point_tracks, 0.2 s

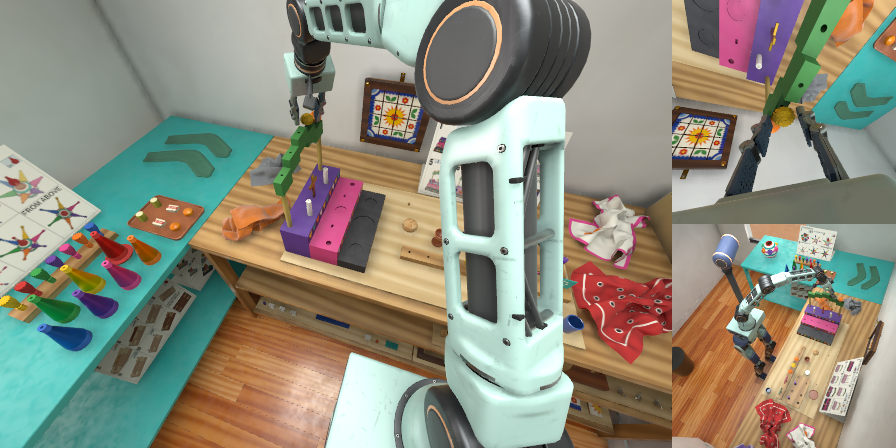R -78 -293 700, -14 18 97, -95 25 -19, 45. Base. Camera 751, 0 -62 -79
0: (307.7, 82.7, 0.583)
1: (317.5, 112.1, 0.706)
2: (294.1, 116.3, 0.694)
base: (0.000, 0.000, 0.000)

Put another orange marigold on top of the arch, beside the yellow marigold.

0: (307.8, 80.0, 0.574)
1: (317.7, 110.3, 0.696)
2: (293.9, 114.5, 0.684)
